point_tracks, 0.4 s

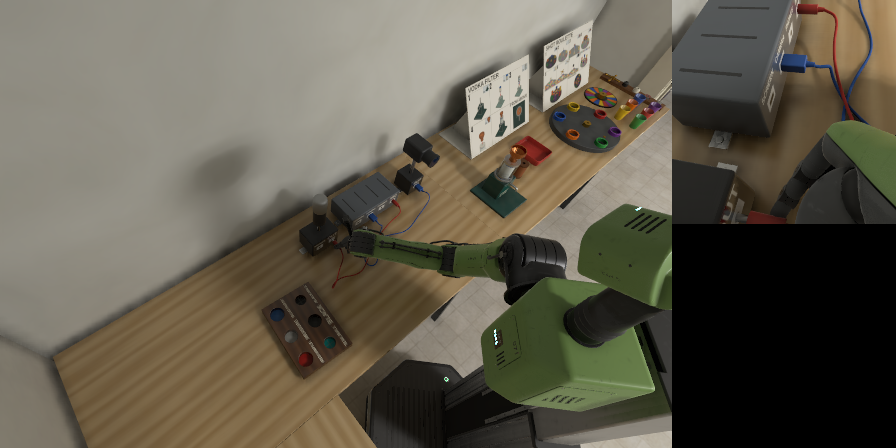R 12 74 1272, -67 25 70, 69 -14 71, 0, tips 15 35 124, 18 57 126, 6 43 71, -10 41 63. Base. Camera 1130, 6 -57 -82
0: (364.4, 237.0, 1.188)
1: (336.6, 245.6, 1.265)
2: (340.7, 244.5, 1.279)
3: (0.015, 0.035, 0.124)
4: (0.018, 0.057, 0.126)
5: (0.006, 0.043, 0.071)
6: (-0.010, 0.041, 0.063)
base: (0.000, 0.000, 0.000)

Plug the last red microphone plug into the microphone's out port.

0: (362.3, 235.0, 1.191)
1: (334.7, 243.7, 1.268)
2: (338.8, 242.6, 1.282)
3: (0.021, 0.070, 0.106)
4: (0.023, 0.024, 0.105)
5: (0.006, 0.043, 0.066)
6: (-0.010, 0.042, 0.058)
